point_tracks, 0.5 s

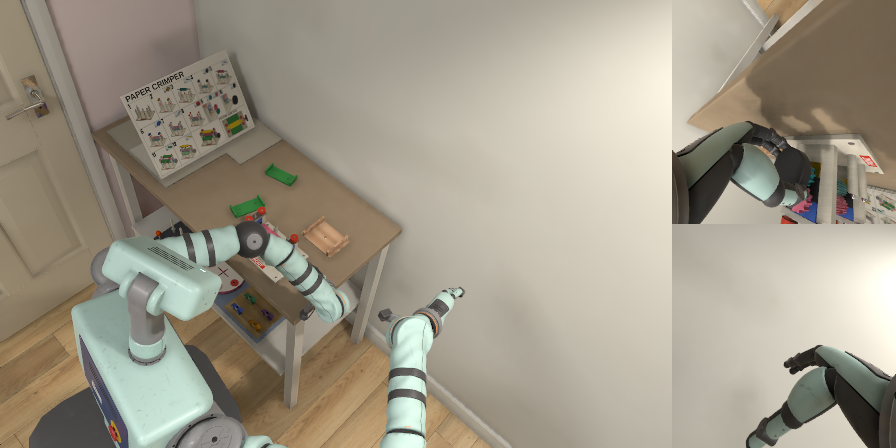R 242 192 1225, 26 30 92, 66 -75 6, 81, tips 13 -10 103, 18 89 104, 3 90 105. L -104 123 1569, -73 -58 35, -43 -1 -90, 41, tips 12 -12 105, 21 -66 105, 6 -66 105. Base. Camera 1363, 9 -62 -78
0: (437.6, 298.7, 1.115)
1: (427.5, 324.6, 1.222)
2: (456.2, 290.9, 1.228)
3: (0.013, -0.010, 0.103)
4: (0.018, 0.089, 0.104)
5: (0.003, 0.090, 0.105)
10: (329.5, 291.3, 1.526)
11: (294.0, 266.2, 1.541)
12: (304.4, 264.9, 1.597)
13: (0.012, -0.012, 0.105)
14: (0.021, -0.066, 0.105)
15: (0.006, -0.066, 0.105)
base: (0.000, 0.000, 0.000)

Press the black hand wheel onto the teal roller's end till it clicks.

0: (437.4, 298.6, 1.115)
1: (427.4, 324.6, 1.222)
2: (456.1, 290.8, 1.228)
10: (328.4, 290.4, 1.528)
11: (294.2, 265.1, 1.549)
12: (302.1, 264.1, 1.592)
13: (0.013, -0.026, 0.102)
14: (0.020, -0.059, 0.104)
15: (0.005, -0.058, 0.104)
